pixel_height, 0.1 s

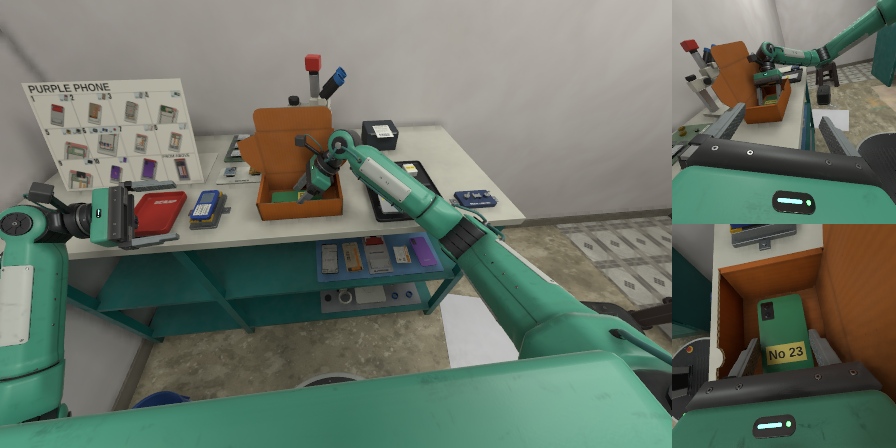R -113 441 509, -65 75 -8, -12 0 99, 71. L -354 335 342, 94 11 32, 24 43 -87, 110. Base. Camera 465, 0 74 67, 100 0 0

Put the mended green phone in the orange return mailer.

R297196021500500500490 L169209130500500500500 B500500500
